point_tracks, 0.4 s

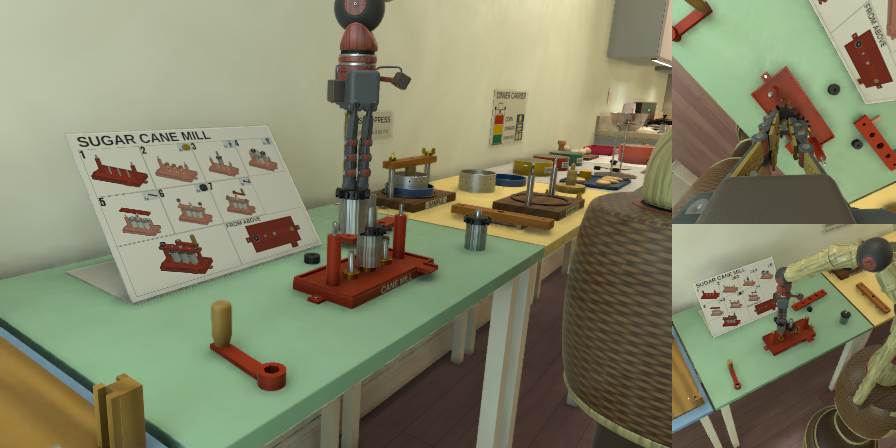R 30 -82 936, -3 97 24, -29 -24 92, 15. Base. Camera 355, 3 -97 -25
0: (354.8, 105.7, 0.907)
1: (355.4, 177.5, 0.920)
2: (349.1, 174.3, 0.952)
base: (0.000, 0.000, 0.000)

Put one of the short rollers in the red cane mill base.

0: (354.0, 123.0, 0.913)
1: (354.0, 193.6, 0.930)
2: (349.1, 190.7, 0.955)
